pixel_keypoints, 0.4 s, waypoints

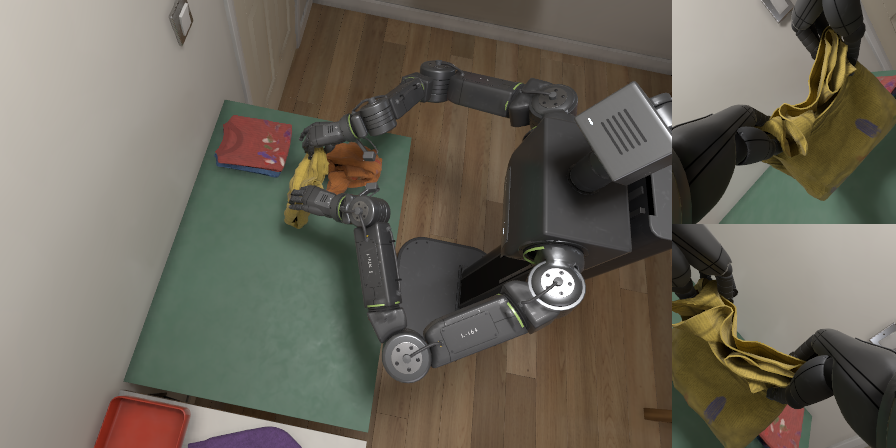R -59 -174 1028, -37 35 86, -93 -7 -37, 4, tips 13 26 105, 18 43 106, 3 43 107, -11 38 103, -23 70 92. L -64 -50 1002, -34 20 92, 83 52 19, 5, tips 14 -56 99, 17 -74 107, 4 -71 105, -10 -75 103, -23 -75 92. Base. Camera 1155, 7 -36 -93

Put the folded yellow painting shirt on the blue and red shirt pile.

R493356501479395499472395502t500514495i499492496m500493497r500500500 L488447500476470500470465501t501493495i500504500m500502500r500500500l500500500 B582413501
